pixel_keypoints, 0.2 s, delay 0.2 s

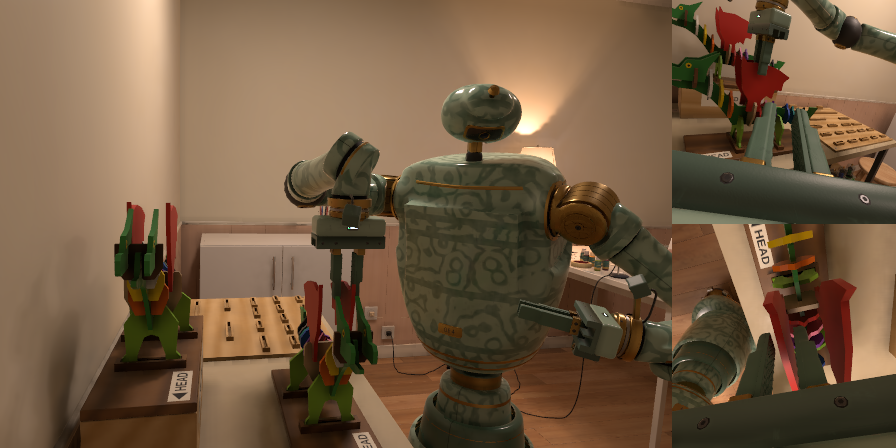R 16 109 800, -4 99 13, -97 -1 -25, 20. L 297 134 768, -94 -23 27, 30 -11 95, 17. Base. Camera 428, 4 -99 -12

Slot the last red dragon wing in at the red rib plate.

R515440493 L771660500 B500500500
